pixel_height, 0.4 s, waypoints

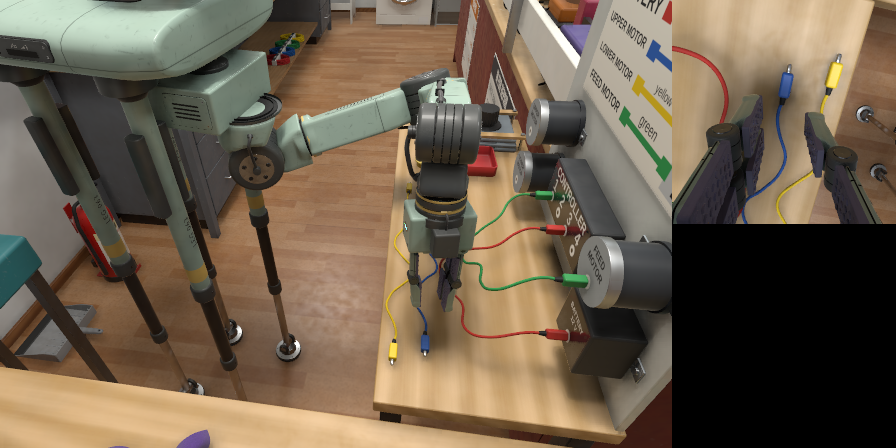R 121 489 409, 1 99 -14, -100 0 -4, 30. Base. Camera 598, -2 65 76, 100 4 0

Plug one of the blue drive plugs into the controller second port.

R428312068499523500500 B500500500
